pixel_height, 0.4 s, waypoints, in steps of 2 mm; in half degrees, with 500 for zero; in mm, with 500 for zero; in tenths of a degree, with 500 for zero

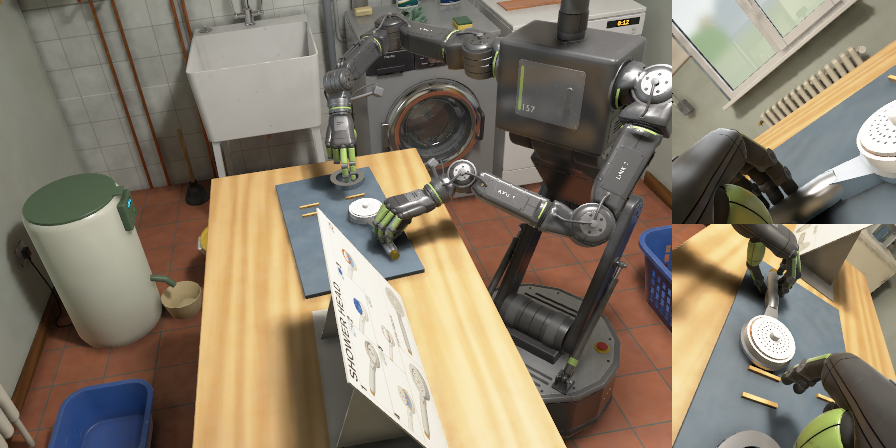R -44 825 1398, 1 100 -1, -4 -1 -100, 96, tips 15 -10 124, 24 103 125, 6 103 125, -10 41 66, -22 40 59. L 31 869 1144, -47 87 -14, 83 49 26, 19, tips 15 -29 124, 22 -62 126, 4 -63 125, -12 -62 122, -27 -58 110. Base. Camera 1766, -6 58 81, 100 10 0

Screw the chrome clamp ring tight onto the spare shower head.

R346162466499490500500t500500500i500500500m500500500r500500500l500500500 L384234447500500499485t501475491i498518493m501511495r500502500l500499500 B500500500
